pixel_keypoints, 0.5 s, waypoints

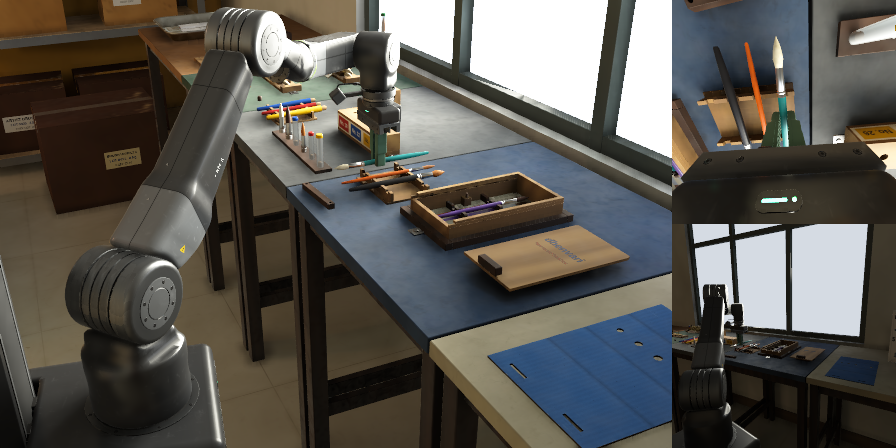R 88 -136 1561, 2 90 44, -37 -40 84, 9. Base. Camera 617, -2 -90 -44

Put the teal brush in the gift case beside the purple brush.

R561297466560385469561380465 B500500500
